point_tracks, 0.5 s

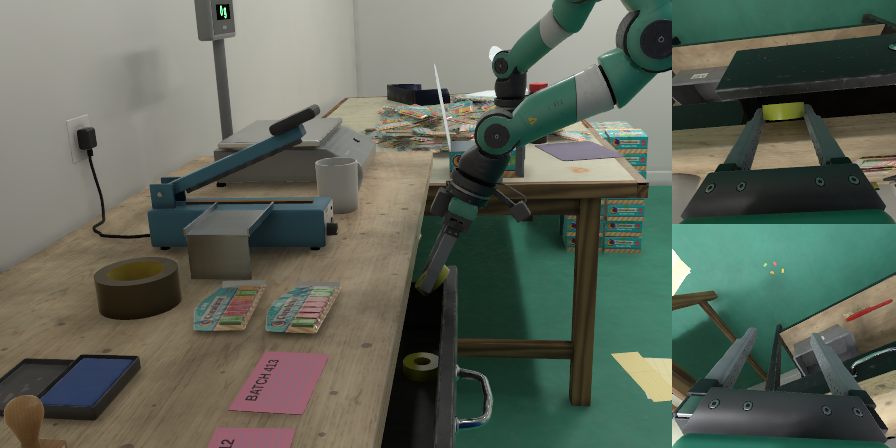R 390 -112 1635, 5 96 29, -69 24 -68, 80. L 144 80 1125, -36 87 33, -17 29 -94, 55. Base. Camera 1279, -6 -96 -29
0: (508.9, 120.3, 1.601)
1: (519.6, 169.1, 1.669)
2: (496.1, 177.9, 1.601)
10: (460.2, 206.8, 1.085)
11: (426.7, 283.9, 1.090)
12: (429.0, 266.4, 1.161)
base: (0.000, 0.000, 0.000)

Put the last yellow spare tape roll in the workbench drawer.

0: (508.8, 120.3, 1.601)
1: (519.5, 169.1, 1.669)
2: (496.1, 177.9, 1.601)
10: (440.2, 235.7, 1.103)
11: (411.9, 311.7, 1.112)
12: (414.6, 295.1, 1.174)
